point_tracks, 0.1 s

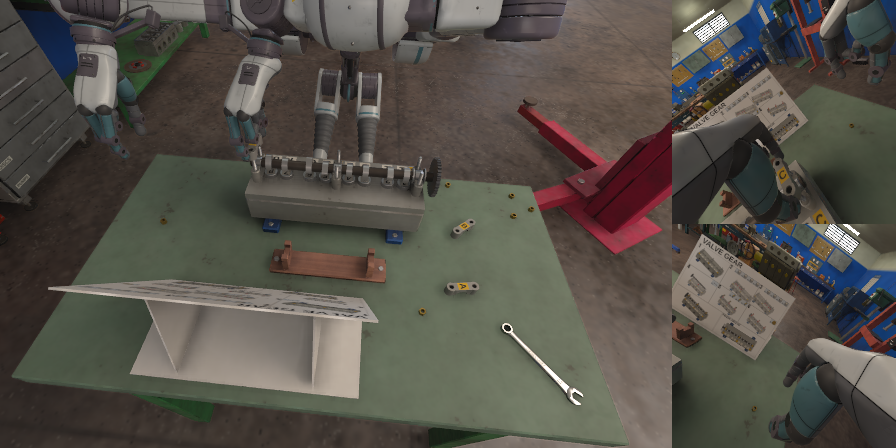R -420 -174 663, -2 60 80, -9 79 -60, 33, tips 21 21 153, 22 95 154, 9 54 92. L -180 -180 706, -3 61 79, 25 -76 60, 41, tips 21 -16 153, 21 -100 154, 9 -55 79. Base. Camera 651, 3 -61 -79
0: (96.7, 82.5, 0.568)
1: (135.7, 130.2, 0.679)
2: (123.5, 146.5, 0.647)
3: (0.021, 0.021, 0.153)
4: (0.022, 0.095, 0.154)
5: (0.009, 0.054, 0.092)
10: (241.4, 88.7, 0.611)
11: (257.8, 132.2, 0.724)
12: (246.3, 149.3, 0.687)
13: (0.021, -0.016, 0.153)
14: (0.021, -0.100, 0.154)
15: (0.009, -0.055, 0.079)
base: (0.000, 0.000, 0.000)

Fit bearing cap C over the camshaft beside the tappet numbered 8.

0: (96.8, 82.4, 0.568)
1: (135.7, 130.2, 0.679)
2: (123.5, 146.4, 0.647)
5: (0.009, 0.054, 0.091)
10: (242.1, 91.7, 0.616)
11: (256.9, 136.4, 0.724)
12: (248.3, 149.3, 0.697)
13: (0.021, -0.025, 0.152)
14: (0.022, -0.090, 0.154)
